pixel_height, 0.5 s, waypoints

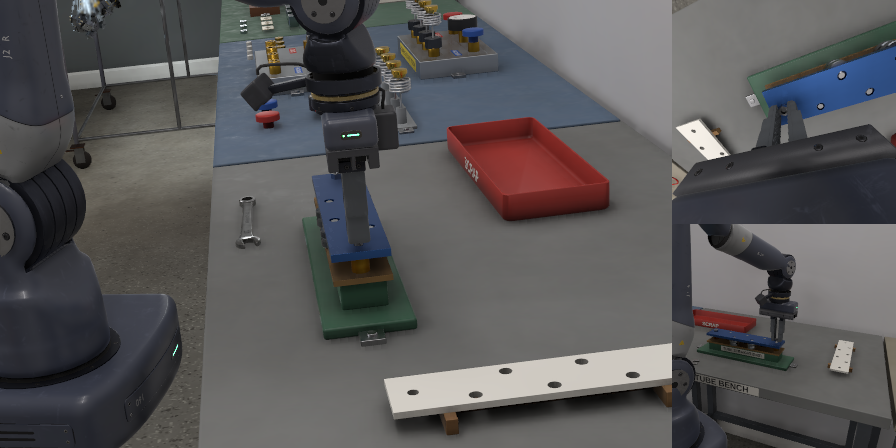R -12 362 1005, 0 100 0, -5 0 100, 12. Base. Camera 454, -3 34 94, 100 9 0

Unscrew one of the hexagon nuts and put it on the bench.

R356224094499375499488 B500499500
